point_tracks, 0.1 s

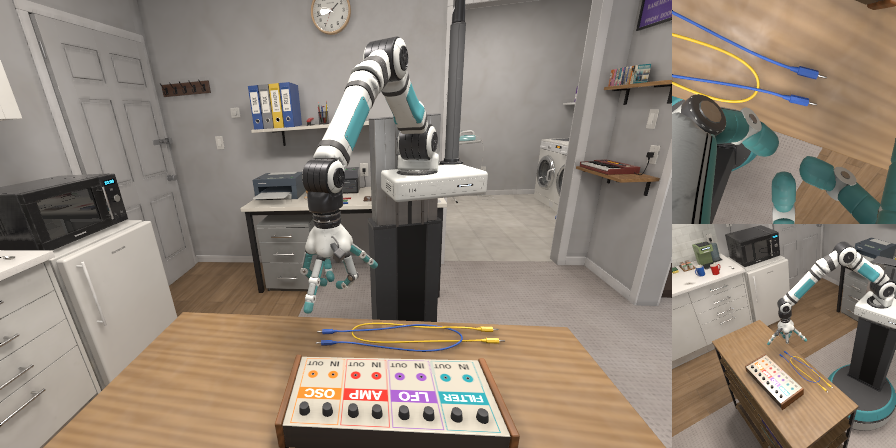R -7 141 727, 7 94 33, -75 -16 64, 24, tips 0 -20 133, 113 -36 129, 12 16 132, -12 16 132, -113 -37 129. Base. Camera 505, -7 -94 -33
0: (327.7, 235.7, 0.688)
1: (339.1, 286.9, 0.713)
2: (324.9, 281.4, 0.741)
3: (0.000, -0.020, 0.133)
4: (0.113, -0.036, 0.129)
5: (0.012, 0.016, 0.132)
6: (-0.012, 0.016, 0.132)
7: (-0.113, -0.037, 0.129)
base: (0.000, 0.000, 0.000)

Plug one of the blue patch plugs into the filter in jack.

0: (327.0, 241.8, 0.679)
1: (336.5, 294.5, 0.701)
2: (326.3, 286.5, 0.737)
3: (0.000, -0.020, 0.132)
5: (0.012, 0.016, 0.133)
6: (-0.012, 0.016, 0.133)
7: (-0.113, -0.036, 0.129)
